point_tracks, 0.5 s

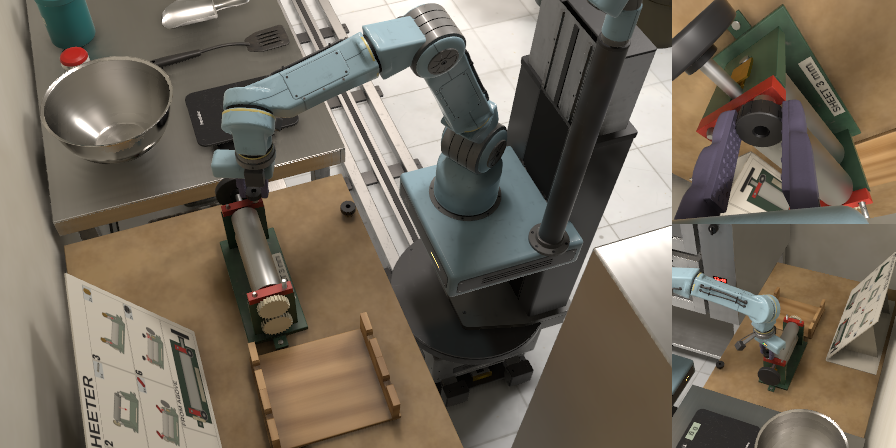R -135 -60 1375, 3 62 79, 100 3 -6, 28. Camera 1197, -2 -61 -79
0: (253.2, 143.6, 1.280)
1: (247.4, 189.4, 1.376)
2: (273.6, 190.3, 1.373)

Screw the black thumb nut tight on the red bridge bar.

0: (248.1, 149.2, 1.273)
1: (251.8, 187.6, 1.379)
2: (259.8, 202.9, 1.356)
